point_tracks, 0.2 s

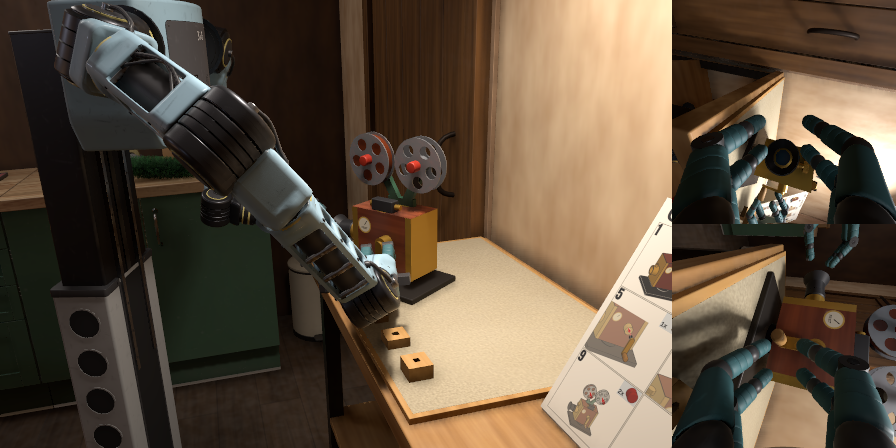R 82 82 982, 17 -9 98, -13 -99 -7, 26, tips 18 -21 132, 19 21 131, -19 21 131, -19 -21 131. L -41 -10 1219, 99 12 12, 14 -98 -13, 37, tips 19 27 131, 19 -27 131, -19 -26 131, -19 27 131. Base. Camera 456, -5 -95 -31
0: (374.8, 282.3, 0.865)
1: (382.9, 282.0, 0.984)
2: (379.8, 256.6, 0.981)
3: (0.018, -0.021, 0.132)
4: (0.019, 0.021, 0.131)
5: (-0.019, 0.021, 0.131)
6: (-0.019, -0.021, 0.131)
10: (261.9, 211.9, 1.205)
11: (318.1, 205.9, 1.216)
12: (314.7, 231.4, 1.223)
13: (0.019, 0.027, 0.131)
14: (0.019, -0.027, 0.131)
15: (-0.019, -0.026, 0.131)
16: (-0.019, 0.027, 0.131)
base: (0.000, 0.000, 0.000)

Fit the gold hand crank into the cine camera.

0: (371.0, 273.9, 0.843)
1: (379.7, 274.6, 0.963)
2: (376.5, 248.6, 0.960)
3: (0.018, -0.022, 0.132)
4: (0.019, 0.022, 0.132)
6: (-0.019, -0.022, 0.131)
10: (262.0, 211.9, 1.205)
11: (318.2, 205.9, 1.216)
12: (314.8, 231.3, 1.223)
13: (0.019, 0.026, 0.131)
